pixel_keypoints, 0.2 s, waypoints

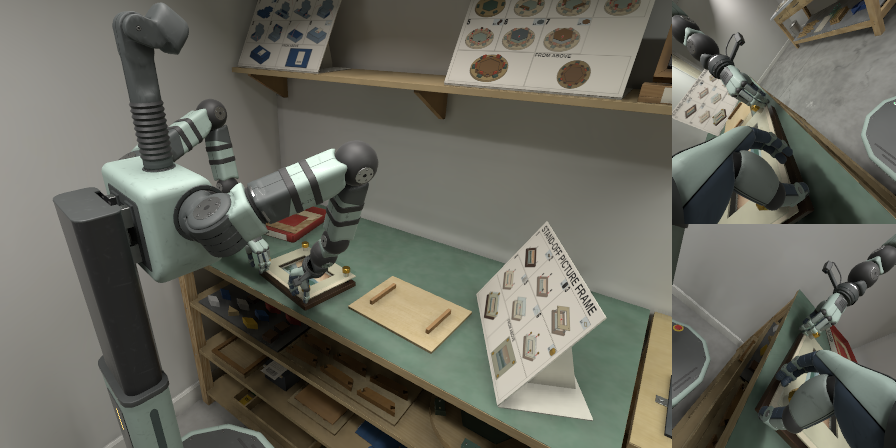R -101 204 1193, 0 90 44, -62 -34 70, 36, tips 13 15 105, 20 64 105, 7 64 105, -8 34 55. L -250 136 1338, 0 90 44, -76 -28 58, 35, tips 12 -15 104, 20 -64 106, 5 -63 105, -9 -34 56. Base. Camera 1617, -1 -90 -43

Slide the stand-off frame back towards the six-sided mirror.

R474547515482607514468593516t500500500m498500500r500500500 L423512501421559498431566505t500500500i500500500m500500500r500500500
